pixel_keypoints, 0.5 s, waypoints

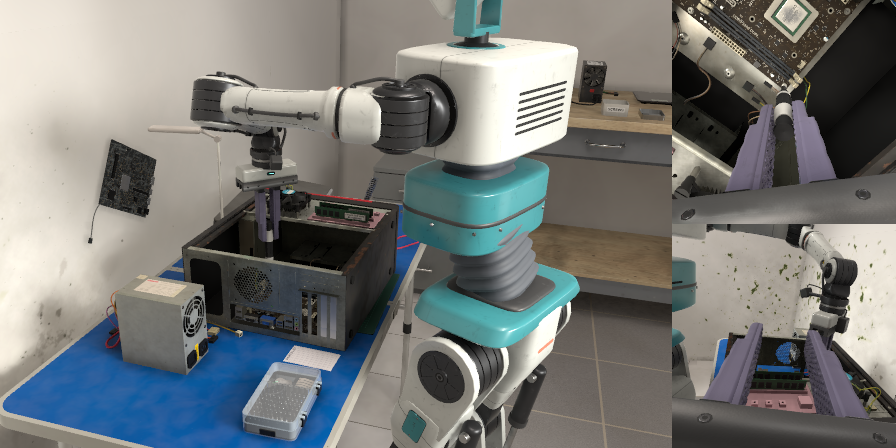R 117 -243 1631, -49 32 -81, -87 -19 45, 42. L -154 23 1498, -1 92 38, -88 17 -44, 17. Base. Camera 739, 1 -93 -38

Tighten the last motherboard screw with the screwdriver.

R565339500557355500535351500 L431436499429512499435508499 B500500500
